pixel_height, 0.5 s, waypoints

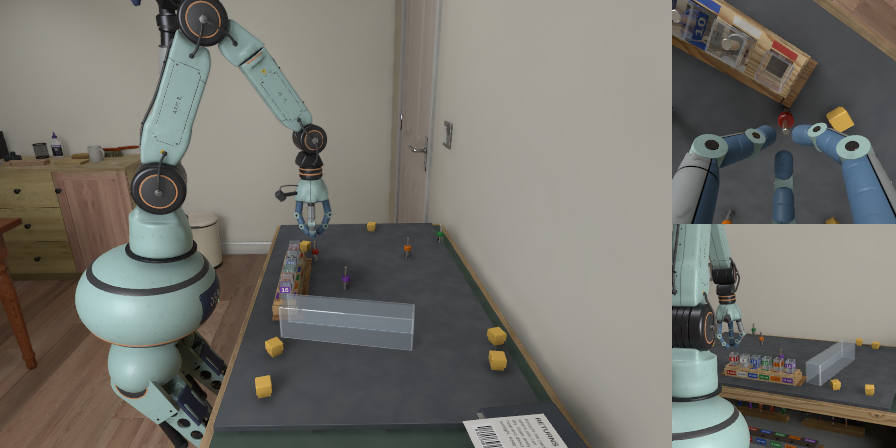R -68 426 1064, 0 100 -1, 0 1 100, 18, tips 0 -17 146, 15 8 147, -15 8 146. Base. Camera 529, -1 36 93, 100 2 0

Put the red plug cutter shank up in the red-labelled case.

R313232094501500500499t500500500i500500500m500500500 B500500500
